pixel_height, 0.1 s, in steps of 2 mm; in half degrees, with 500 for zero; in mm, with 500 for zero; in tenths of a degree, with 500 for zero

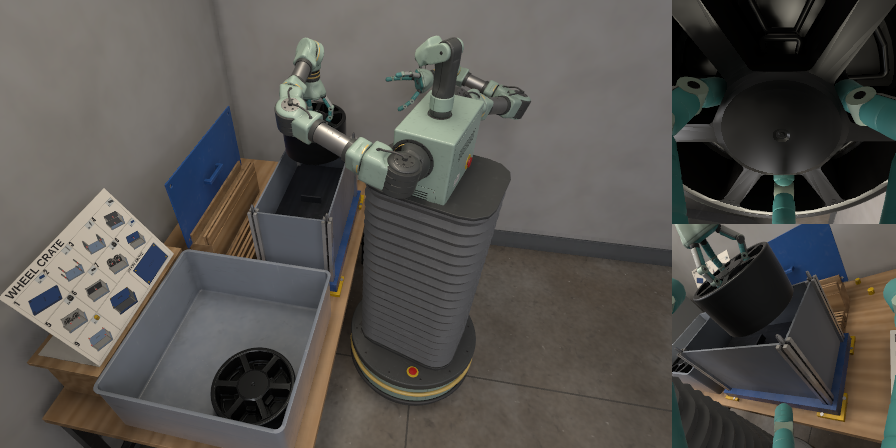R 218 768 1616, -96 13 -26, -2 86 51, 142, tips 0 -82 146, 71 41 146, -71 41 146. L -98 774 1398, 0 100 0, -32 0 95, 81, tips 0 47 146, 43 -25 146, -42 -24 146. Base. Camera 1892, -2 68 73, 100 3 0

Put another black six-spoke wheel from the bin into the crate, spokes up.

R395087562500500500500t500499501i500500500m500500500 L313122551500501500485t500468490i456523482m542521483 B500500500
